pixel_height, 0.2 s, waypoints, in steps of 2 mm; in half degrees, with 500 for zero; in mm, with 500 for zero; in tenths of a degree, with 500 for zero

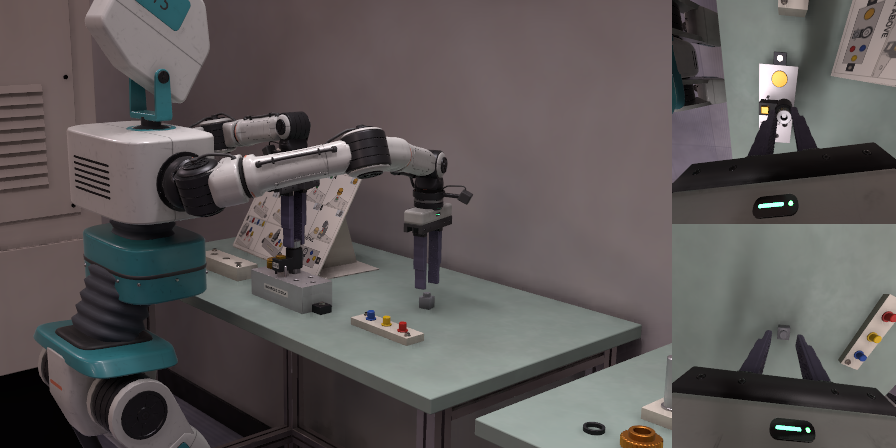R 200 579 2008, 0 100 0, -59 0 -81, 45. L -95 506 2083, 0 100 0, 62 0 79, 27. Base. Camera 1462, 0 22 98, 100 0 0

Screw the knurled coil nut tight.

R426280441 L293239478500499500511 B500500500
